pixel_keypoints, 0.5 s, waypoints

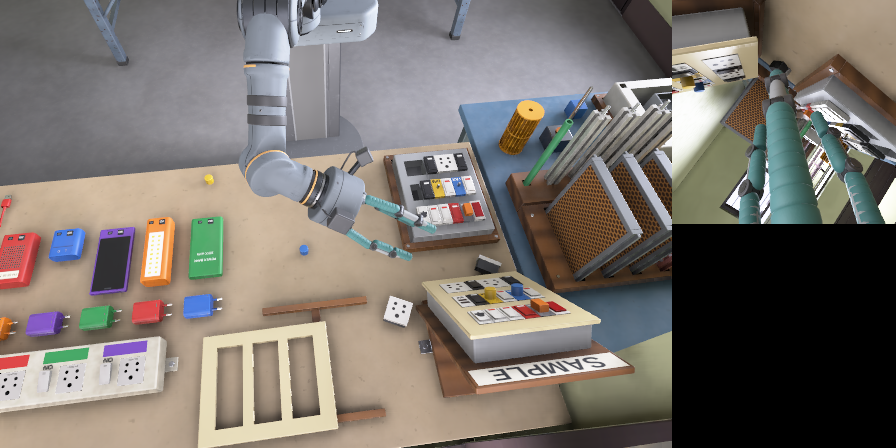R 145 20 767, 87 37 33, -45 32 83, 68. Base. Camera 773, 1 -49 -87

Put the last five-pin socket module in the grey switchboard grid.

R515543451576606454545604458 B500500500
